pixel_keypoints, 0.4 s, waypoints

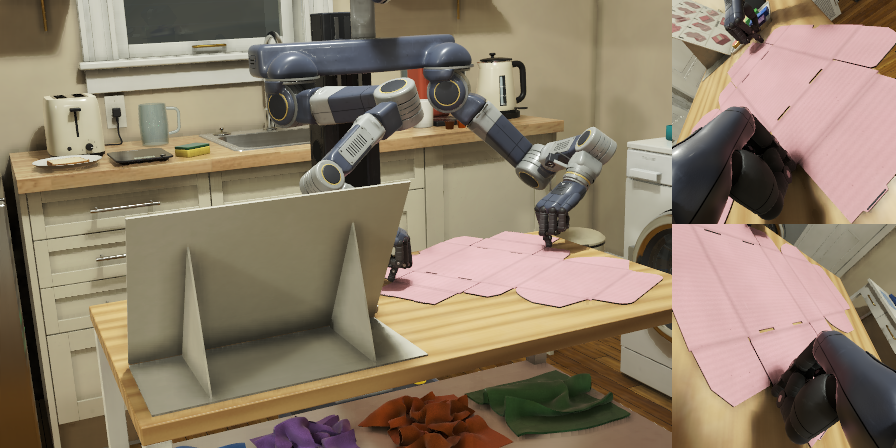R 113 104 1617, 13 96 23, 99 -11 -9, 0, tips 21 44 80, 18 43 123, 6 44 74, -10 41 67, -23 39 60. L 467 41 1800, -1 98 18, 84 -9 54, 0, tips 21 -44 80, 18 -45 124, 6 -44 74, -10 -40 66, -23 -39 59. Base. Camera 494, -5 -97 -23

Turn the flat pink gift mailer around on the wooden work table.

R578500463584593462594591459t501501499i498511503m500500500r500500500l500500500 L690441533688519531682520531t500500500i499494502m500500501r500500500l500500500 B500500500
